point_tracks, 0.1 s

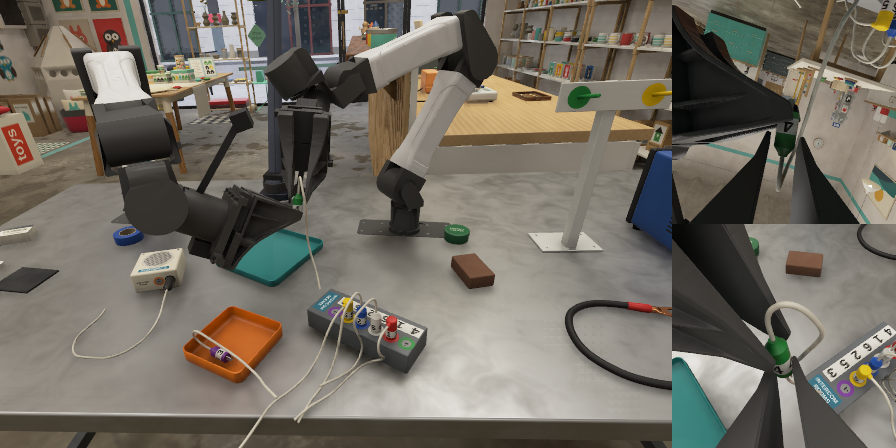R -61 -16 525, 82 31 48, 42 25 -87, 13. L -53 -40 529, -7 69 -72, 100 8 -1, 20. Camera 1188, -4 -89 -46
0: (207.7, 180.4, 0.466)
1: (288.0, 209.2, 0.539)
2: (295.4, 214.3, 0.510)
10: (307.6, 148.8, 0.616)
11: (311.5, 196.0, 0.529)
12: (283.7, 193.8, 0.530)

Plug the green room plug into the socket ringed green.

0: (207.8, 180.4, 0.467)
1: (289.2, 210.0, 0.534)
2: (294.3, 213.5, 0.515)
10: (307.4, 148.9, 0.616)
11: (305.5, 195.5, 0.529)
12: (289.6, 194.3, 0.530)
